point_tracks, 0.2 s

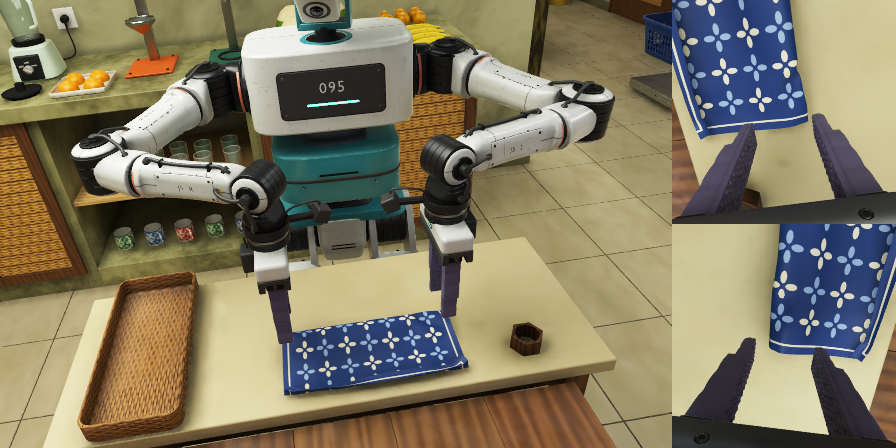R -86 162 901, 8 83 56, 13 54 -83, 56. L 180 123 919, 8 83 55, -13 -54 83, 56. Base. Camera 694, -8 -83 -55
0: (272.6, 263.6, 0.835)
1: (281.9, 305.2, 0.933)
2: (284.4, 336.8, 0.870)
10: (443.6, 237.8, 0.853)
11: (435.1, 281.3, 0.951)
12: (448.4, 310.6, 0.888)
base: (0.000, 0.000, 0.000)

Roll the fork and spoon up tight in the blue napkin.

0: (272.8, 264.2, 0.835)
1: (282.1, 305.6, 0.933)
2: (284.6, 337.2, 0.871)
10: (443.3, 238.3, 0.854)
11: (434.8, 281.6, 0.952)
12: (448.0, 310.9, 0.890)
